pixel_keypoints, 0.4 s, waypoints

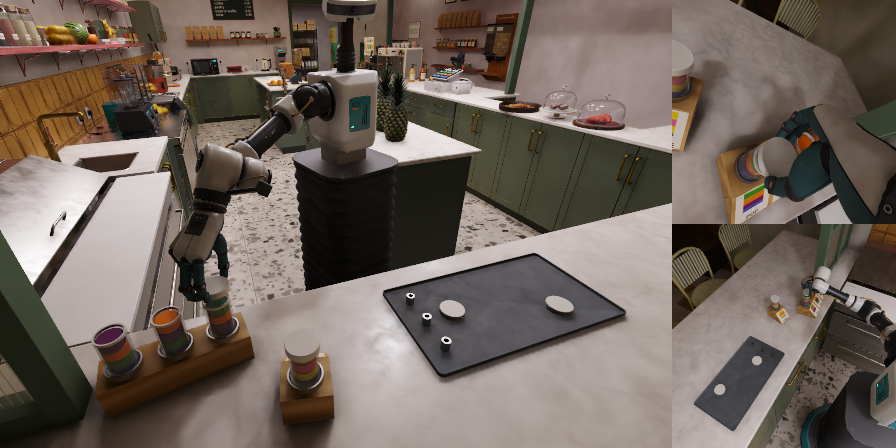R -231 114 629, 2 88 48, -30 46 -83, 50, tips 15 12 124, 24 77 125, 6 77 125, -10 42 56, -22 42 51. Base. Camera 580, -2 -88 -48

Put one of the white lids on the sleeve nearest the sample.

R362516507385585497367613517t502522497i498488498m500489497r500499501l500500500 B500500500
